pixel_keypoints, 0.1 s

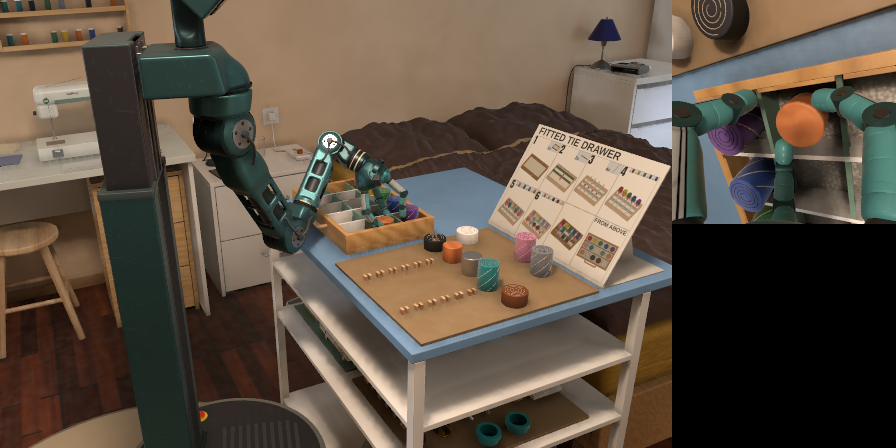R 141 -19 1718, 42 88 22, -84 28 47, 56, tips 0 -36 152, 32 18 152, -32 18 152. Base. Camera 724, -3 -92 -39

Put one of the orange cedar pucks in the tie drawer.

R534427500567480499538495502t500496501i504503500m495503501 B500500500
